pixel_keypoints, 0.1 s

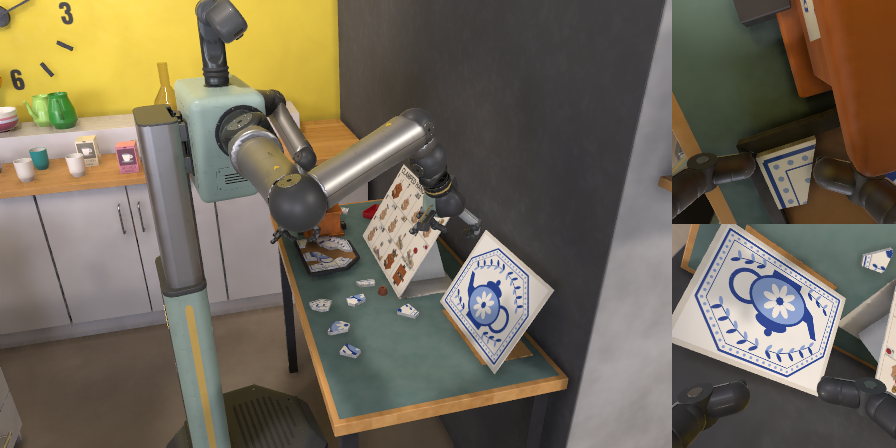R 273 21 1224, 38 65 65, -77 -16 62, 41, tips 0 -30 130, 23 100 132, 0 28 131, -23 102 129. L -121 60 1903, 5 87 49, 99 3 -14, 36, tips 0 28 129, 23 -102 130, 0 -26 131, -23 -100 132. Base. Camera 903, -3 -90 -44

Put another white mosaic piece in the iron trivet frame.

R604459500629516502607509498t500500500i500503497m500500500r500500500 L462477499474522498455521499t500506500i500499500m500493500r500496496 B500500500
